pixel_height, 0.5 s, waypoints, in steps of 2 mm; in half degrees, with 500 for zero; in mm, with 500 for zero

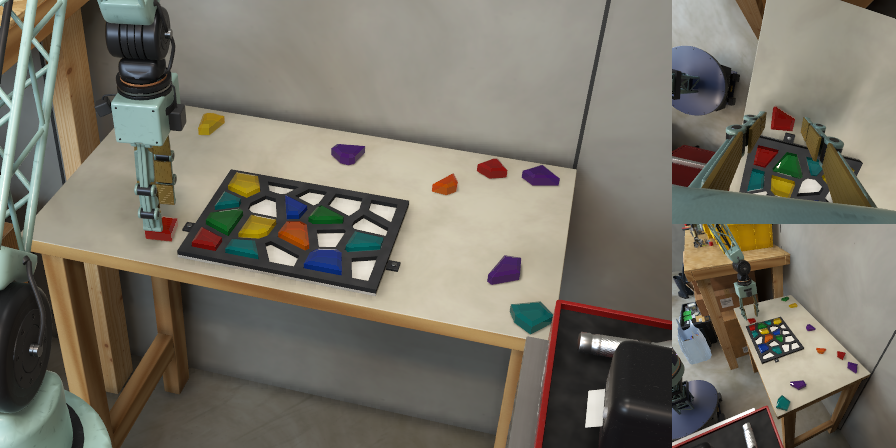R -294 1025 1411, 1 100 0, 14 0 99, 71. Camera 1935, 1 60 80, 100 -2 0

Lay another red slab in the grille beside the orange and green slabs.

R158216443500500501491
